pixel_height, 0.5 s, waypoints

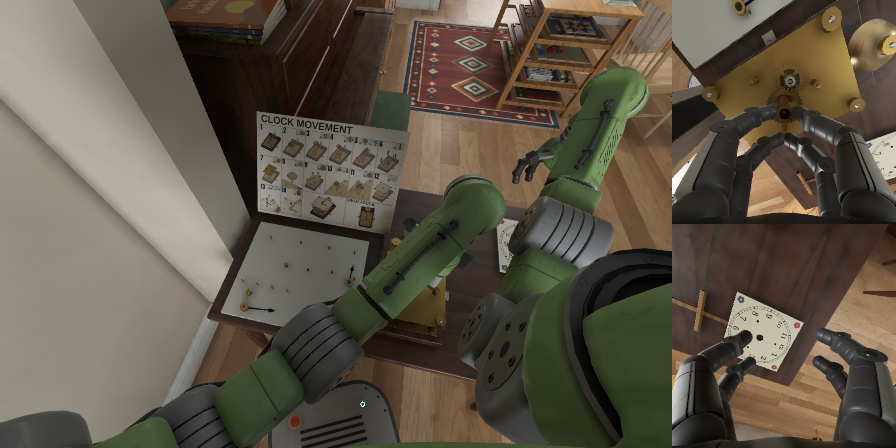R 484 546 473, 0 100 0, -21 0 98, 69, tips 18 -43 146, 18 43 147, -18 43 147, -18 -43 147. L 203 595 272, 0 100 0, 67 0 74, 13, tips 18 15 146, 18 -14 146, -18 -4 146, -18 6 146. Base. Camera 751, 0 82 57, 100 0 0

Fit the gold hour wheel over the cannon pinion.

R532190204500500500501i500500500m500500500r500500500 L427275154500500500487t500487494i500519492m500520489r500482490 B500500500
